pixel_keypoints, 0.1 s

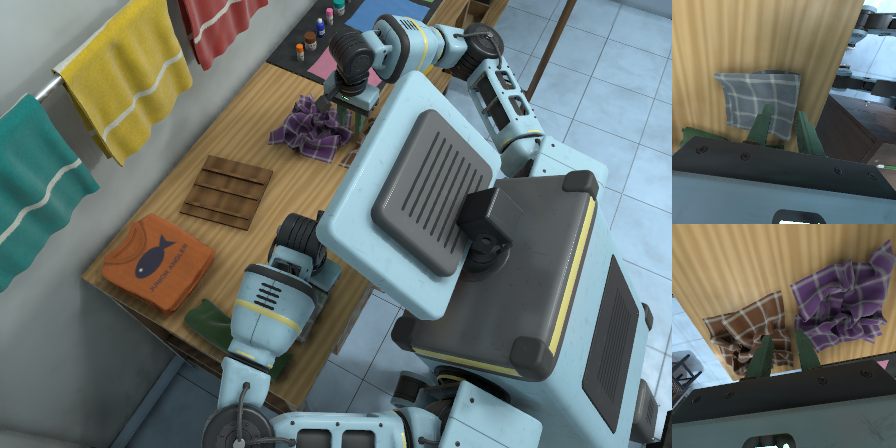R 34 -232 1152, 2 48 88, -86 -44 26, 31. L -48 122 990, 2 47 88, 85 46 -26, 33. Base. Camera 1811, -2 -48 -88

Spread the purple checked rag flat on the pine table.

R509302494519363495499350495 L471554500 B499488495
